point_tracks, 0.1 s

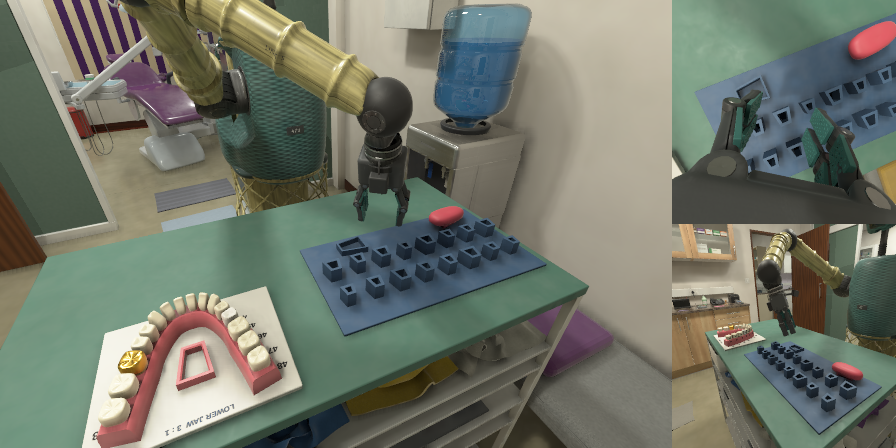R 94 -29 677, 9 65 76, 96 14 -23, 64. Base. Camera 478, -2 -84 -54
0: (381.6, 163.6, 0.586)
1: (360.6, 206.5, 0.687)
2: (401.3, 211.7, 0.667)
base: (0.000, 0.000, 0.000)

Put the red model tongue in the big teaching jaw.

0: (398.7, 154.6, 0.617)
1: (378.6, 198.3, 0.717)
2: (417.3, 205.5, 0.687)
